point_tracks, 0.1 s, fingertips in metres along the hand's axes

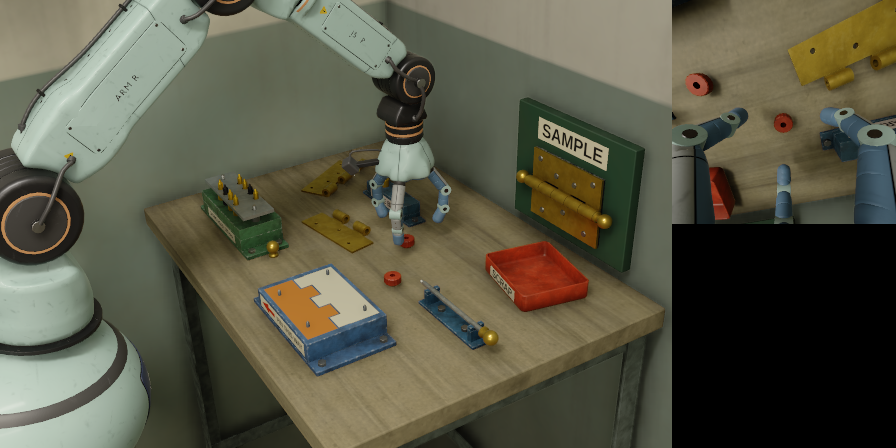R 116 -6 1388, 6 87 49, 29 -49 82, 91, tips 0 -53 147, 47 27 147, -47 27 146. Base. Camera 728, -6 -87 -49
0: (403.8, 153.4, 1.329)
1: (397.4, 236.1, 1.343)
2: (412.5, 203.6, 1.434)
3 thumb: (0.000, -0.053, 0.147)
4 index: (0.047, 0.027, 0.147)
5 middle: (-0.047, 0.027, 0.146)
base: (0.000, 0.000, 0.000)

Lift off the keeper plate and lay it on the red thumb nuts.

0: (400.8, 127.2, 1.310)
1: (393.6, 211.5, 1.323)
2: (409.9, 180.2, 1.415)
3 thumb: (0.000, -0.054, 0.146)
5 middle: (-0.046, 0.027, 0.146)
